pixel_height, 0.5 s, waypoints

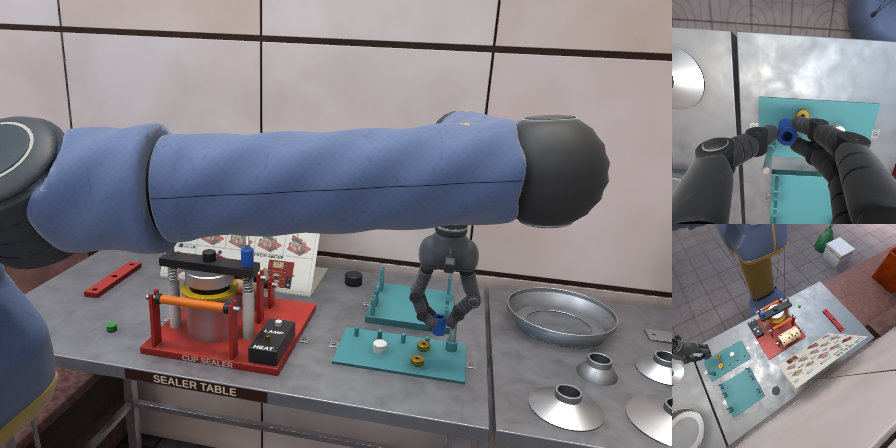R 229 534 1032, 1 100 1, -97 0 22, 14, tips 0 -18 176, 15 18 177, -15 19 177. Base. Camera 659, 1 32 95, 100 -4 0

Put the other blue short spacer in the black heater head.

R408284185499500500486t500507498i500495498m500493498 B500500500
